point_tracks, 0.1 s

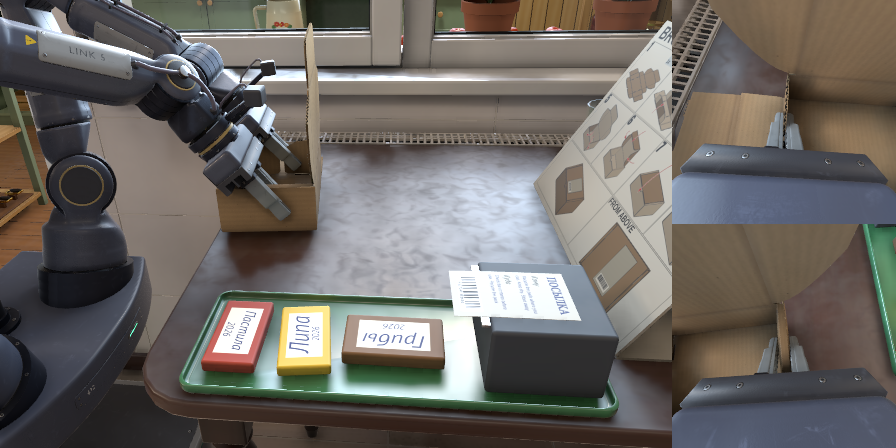R -79 -26 810, 64 68 37, -3 50 -87, 15. L -76 -112 1000, 69 64 33, -2 47 -88, 3. Base. Camera 410, -3 -88 -48
0: (221.9, 144.9, 0.766)
1: (282.0, 199.7, 0.825)
2: (279.2, 211.1, 0.794)
10: (242.8, 112.7, 0.960)
11: (292.1, 162.7, 0.990)
12: (293.2, 158.0, 1.009)
base: (0.000, 0.000, 0.000)

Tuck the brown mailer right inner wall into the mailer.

0: (221.5, 141.4, 0.759)
1: (281.8, 198.6, 0.814)
2: (279.4, 207.5, 0.790)
10: (242.5, 115.0, 0.963)
11: (291.8, 164.2, 0.995)
12: (292.8, 159.9, 1.013)
